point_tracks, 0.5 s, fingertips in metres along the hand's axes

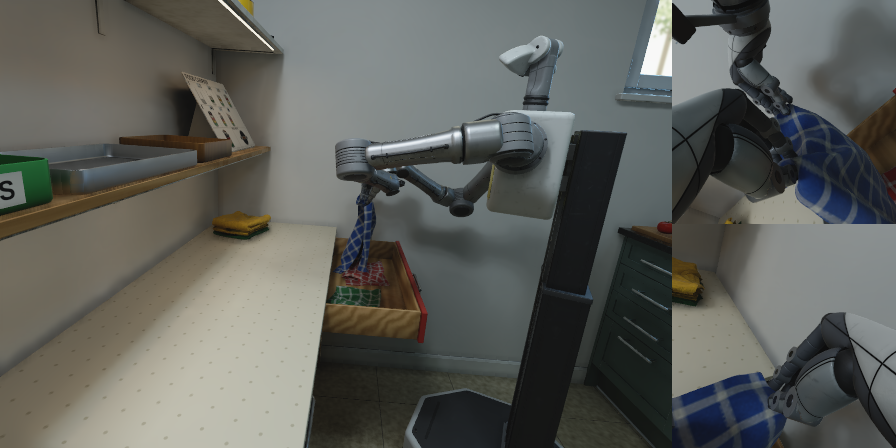R 133 -133 1666, -30 92 26, -60 -39 70, 0, tips 17 40 134, 25 55 136, 6 56 136, -11 51 132. L 132 -96 1531, -30 79 53, -5 54 -84, 0, tips 18 -44 133, 24 -59 135, 6 -60 135, -11 -56 131. Base. Camera 1313, 7 -96 -26
0: (373.6, 167.6, 1.635)
1: (366.3, 194.0, 1.659)
2: (363.3, 192.5, 1.673)
3 thumb: (0.017, 0.040, 0.134)
4 index: (0.025, 0.055, 0.136)
5 middle: (0.006, 0.056, 0.136)
6 ring: (-0.011, 0.051, 0.132)
10: (377.6, 174.5, 1.467)
11: (367.1, 200.8, 1.522)
12: (367.0, 198.4, 1.539)
13 thumb: (0.018, -0.044, 0.133)
14 index: (0.024, -0.059, 0.135)
15 middle: (0.006, -0.060, 0.135)
16 ring: (-0.011, -0.056, 0.131)
base: (0.000, 0.000, 0.000)

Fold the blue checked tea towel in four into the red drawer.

0: (371.1, 152.3, 1.615)
1: (361.9, 178.7, 1.639)
2: (358.8, 177.0, 1.652)
3 thumb: (0.018, 0.052, 0.131)
4 index: (0.023, 0.047, 0.133)
5 middle: (0.006, 0.051, 0.133)
10: (375.2, 156.7, 1.456)
11: (362.4, 183.9, 1.501)
12: (361.8, 181.9, 1.518)
13 thumb: (0.018, -0.050, 0.131)
14 index: (0.023, -0.055, 0.133)
15 middle: (0.006, -0.058, 0.134)
16 ring: (-0.011, -0.057, 0.131)
